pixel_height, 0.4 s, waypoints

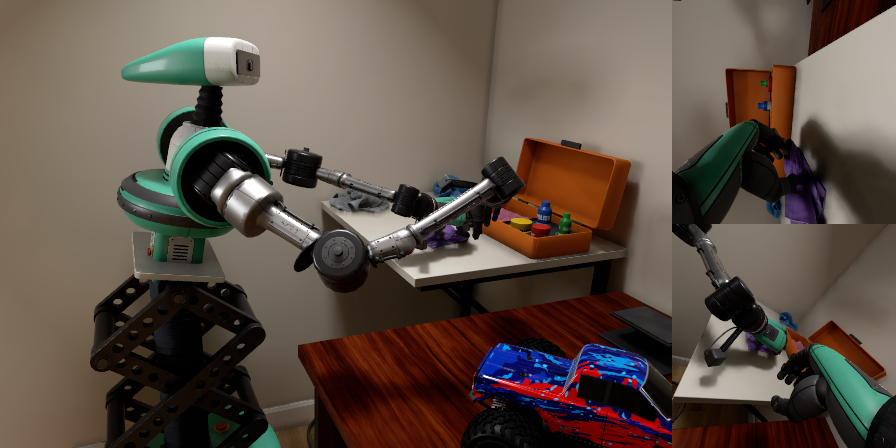R 307 380 1161, 3 94 34, 10 -34 94, 24, tips 15 27 125, 21 66 125, 4 67 125, -13 67 122, -27 69 109. L 302 461 1374, 18 65 74, -98 21 6, 30, tips 15 -24 124, 21 -69 125, 4 -69 125, -13 -70 122, -28 -72 109. Base. Camera 498, 0 31 95, 100 -1 0

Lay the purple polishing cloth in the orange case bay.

R474227119500500500499t500500500i500501500m500500500r500500500l499500501 L449223056493503501501t500500500i500499500r500500500l500500500 B500500500
